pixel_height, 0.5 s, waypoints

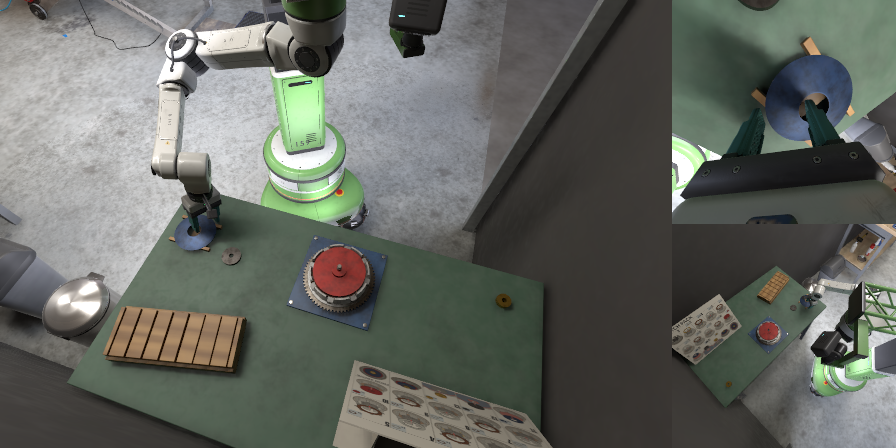R -389 946 567, -15 98 -14, -72 -21 -66, 57. Base. Camera 970, 1 86 51, 100 -1 0

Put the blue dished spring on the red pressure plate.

R205221023500500500477 B500500500
